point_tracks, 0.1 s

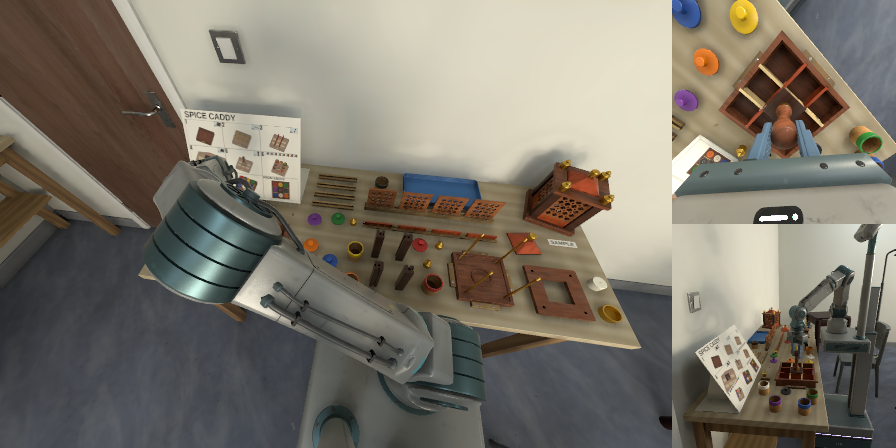R -271 17 717, 0 56 83, -76 54 -37, 32. Base. Head 9 56. Camera 739, 0 -56 -83
0: (227.7, 203.3, 0.617)
1: (250.3, 224.1, 0.726)
2: (234.3, 233.9, 0.707)
base: (0.000, 0.000, 0.000)
head: (0.163, 0.978)

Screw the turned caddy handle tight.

0: (228.0, 203.4, 0.617)
1: (245.8, 227.1, 0.721)
2: (239.6, 230.7, 0.714)
